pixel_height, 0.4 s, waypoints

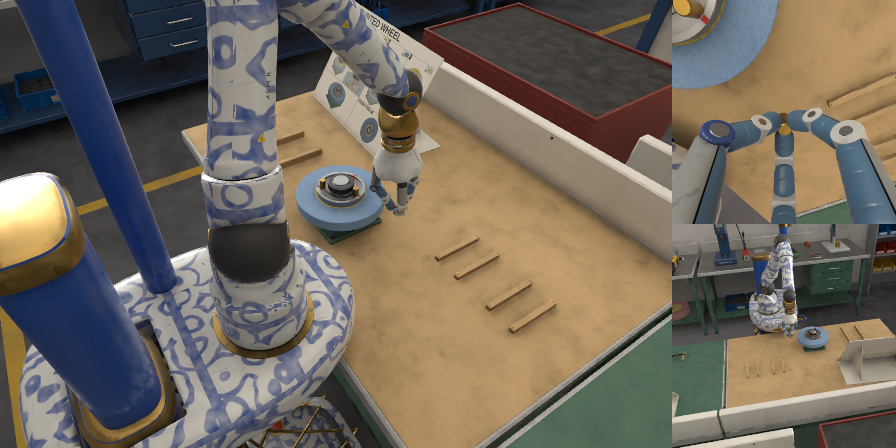R 121 628 694, 7 100 1, 92 -6 -40, 6, tips 0 -11 146, 10 5 146, -9 6 146. Base. Camera 759, 0 70 72, 100 0 0

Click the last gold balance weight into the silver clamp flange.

R364172137501475502501t500517490i477489484m521486484 B500500500
